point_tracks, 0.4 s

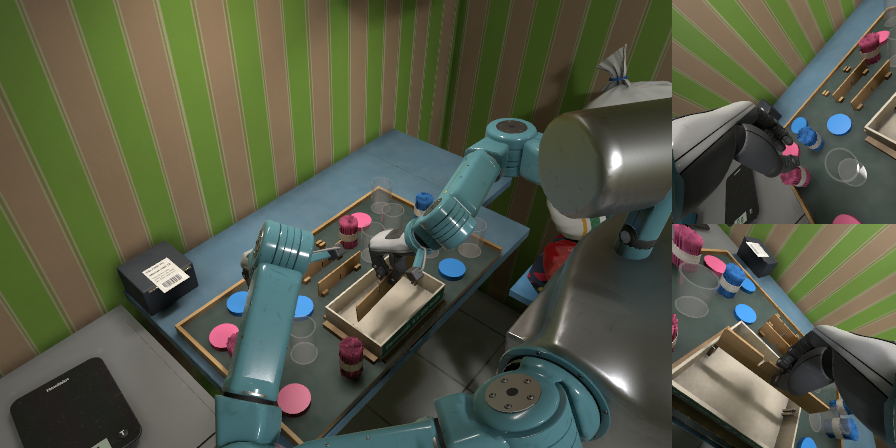R 101 103 982, 6 73 68, -73 -43 53, 0, tips 15 39 124, 22 51 126, 4 53 125. L -115 126 866, 3 77 64, 60 50 -63, 18, tips 15 -30 125, 21 -63 126, 4 -64 125. Base. Camera 824, -2 -77 -64
0: (387.8, 231.5, 0.901)
1: (391.2, 278.8, 0.976)
2: (383.0, 273.8, 0.987)
3: (0.015, 0.039, 0.124)
4: (0.022, 0.051, 0.126)
5: (0.004, 0.053, 0.125)
10: (259.1, 244.5, 0.790)
11: (273.5, 303.3, 0.855)
12: (262.1, 290.2, 0.878)
13: (0.015, -0.030, 0.125)
14: (0.021, -0.063, 0.126)
15: (0.004, -0.064, 0.125)
base: (0.000, 0.000, 0.000)

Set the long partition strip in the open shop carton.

0: (388.5, 235.1, 0.903)
1: (390.1, 281.1, 0.981)
2: (382.2, 275.7, 0.992)
3: (0.016, 0.052, 0.119)
4: (0.020, 0.042, 0.122)
5: (0.004, 0.049, 0.123)
10: (259.1, 244.7, 0.790)
11: (273.5, 303.4, 0.855)
12: (262.1, 290.3, 0.879)
13: (0.015, -0.030, 0.124)
15: (0.004, -0.064, 0.126)
